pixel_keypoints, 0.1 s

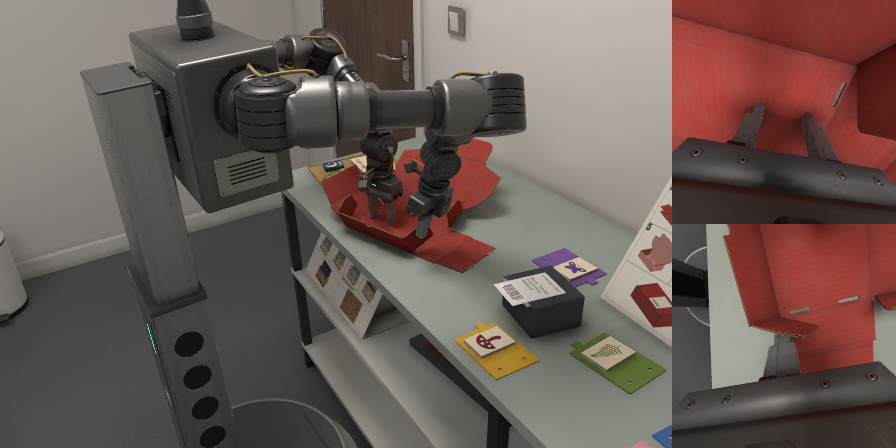R 202 19 1458, -10 77 63, 71 -39 59, 0. L 124 -17 1648, 8 87 49, -70 -30 65, 50. Base. Camera 809, -8 -87 -48

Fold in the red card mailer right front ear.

R583448520569511518577504520 L543431502535486503556499500
